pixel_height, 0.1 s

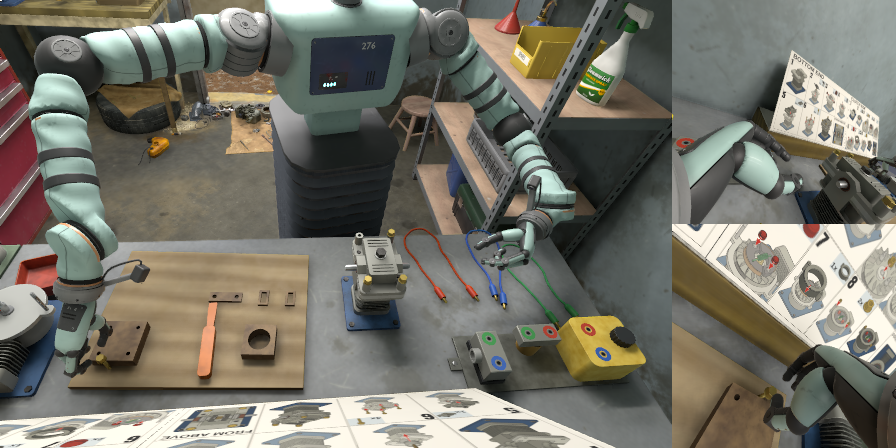R -362 612 264, 0 100 0, -22 0 -98, 12, tips 15 22 90, 15 57 92, 6 36 62. L 313 521 439, -96 26 -8, -9 0 100, 12, tips 13 -22 104, 13 -56 105, 5 -37 62. Base. Camera 678, 4 72 69, 100 -6 0

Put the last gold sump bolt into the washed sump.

R096354063500500500501t500500500i500501500m500500500 L483253157500500500501t500500500i500500500m500500500 B500500500
